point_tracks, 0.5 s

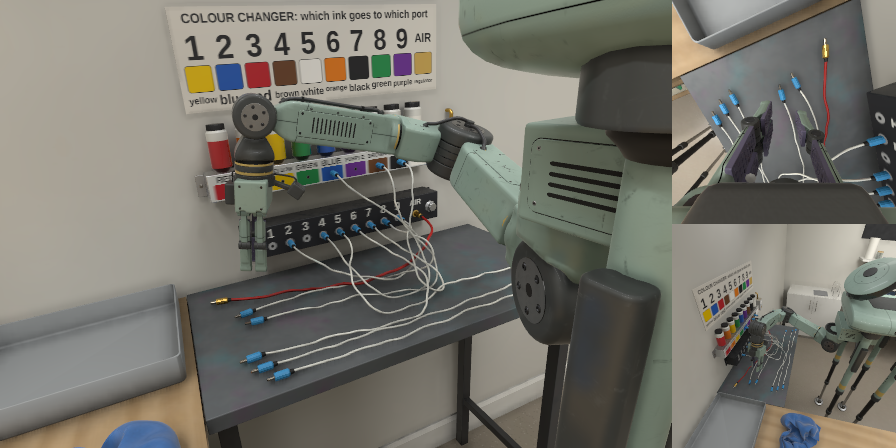R -145 58 711, -5 94 33, -4 -33 94, 30. Base. Camera 416, -8 -94 -33
0: (253.6, 190.7, 0.671)
1: (252.2, 261.2, 0.687)
2: (256.5, 250.0, 0.734)
base: (0.000, 0.000, 0.000)

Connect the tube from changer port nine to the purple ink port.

0: (260.2, 231.2, 0.700)
1: (262.2, 298.6, 0.713)
2: (259.5, 286.3, 0.758)
